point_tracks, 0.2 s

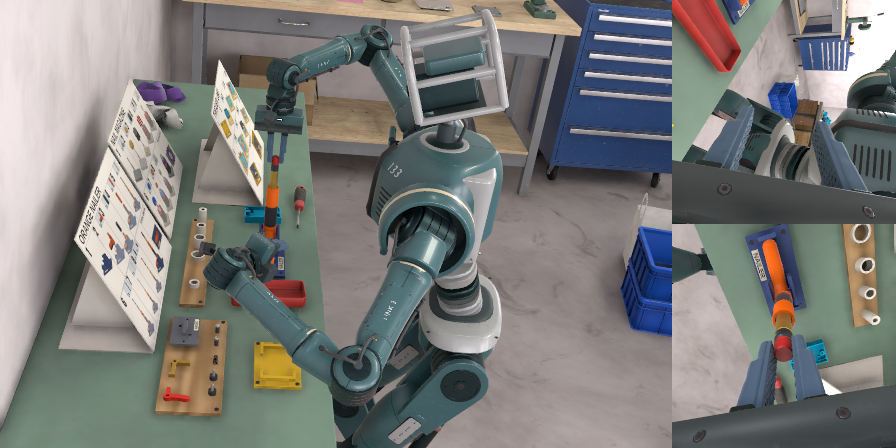R -143 -159 2111, -11 87 49, -99 -9 -7, 16. L -124 69 1777, 36 -5 93, 51 -83 -24, 55. Base. Camera 1961, 11 -87 -48
0: (279.0, 109.0, 2.053)
1: (282.4, 156.7, 2.112)
2: (267.2, 155.2, 2.110)
10: (246.0, 263.2, 1.665)
11: (282.4, 242.0, 1.768)
12: (264.0, 272.8, 1.786)
base: (0.000, 0.000, 0.000)

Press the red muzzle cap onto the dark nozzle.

0: (278.7, 107.4, 2.051)
1: (279.0, 154.9, 2.110)
2: (270.5, 154.1, 2.108)
10: (245.6, 263.0, 1.665)
11: (282.0, 241.8, 1.768)
12: (263.6, 272.6, 1.786)
